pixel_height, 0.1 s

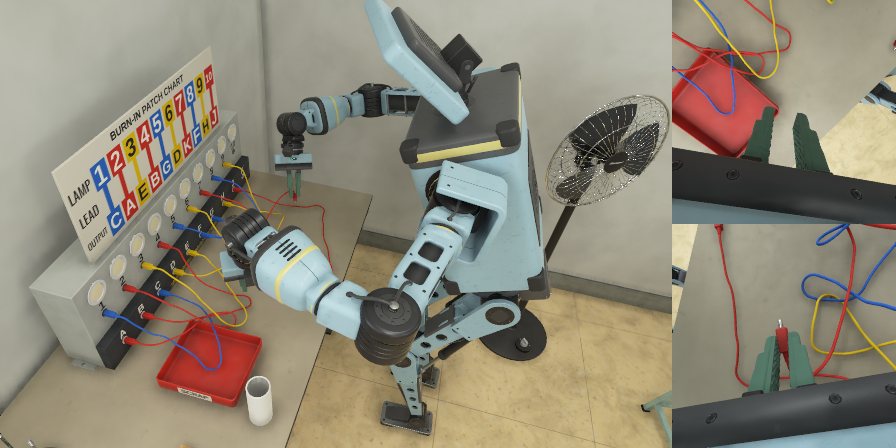R -80 915 1157, 7 87 -49, -99 -1 -15, 11. L -144 810 695, -5 97 24, 96 -2 27, 22. Base. Camera 1016, 3 67 74, 100 -5 0

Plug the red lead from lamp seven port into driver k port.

R291188103499528499489 L251283207
